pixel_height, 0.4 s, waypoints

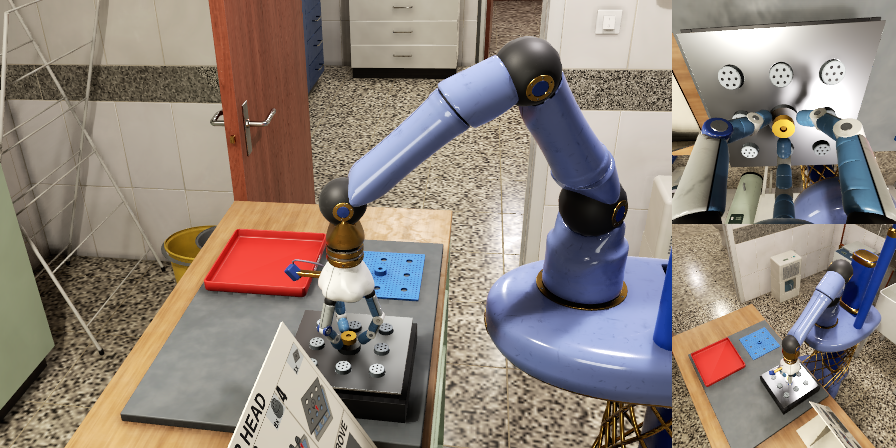R -14 739 965, -1 100 0, 69 1 72, 33, tips 0 -24 146, 21 13 146, -21 12 146. Base. Camera 841, -2 48 88, 100 5 0

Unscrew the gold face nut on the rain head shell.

R347333102500499500499t500502500i499499500m501499500 B500500500
